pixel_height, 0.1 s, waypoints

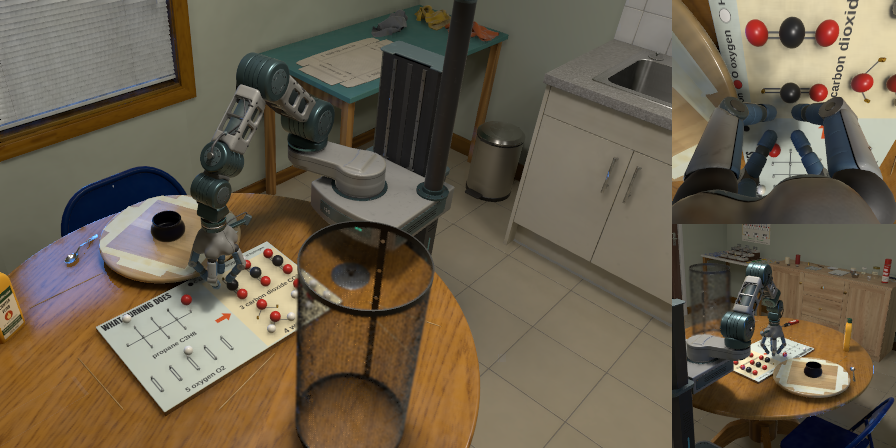R -248 1062 1163, 0 100 0, -4 0 -100, 35, tips 0 -27 157, 27 0 157, 0 27 157, -27 0 157. Base. Camera 1135, 3 60 80, 100 -5 0

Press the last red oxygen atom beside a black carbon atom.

R194283071500500500501t500500500i501500500m500500499r500500500 B500500500
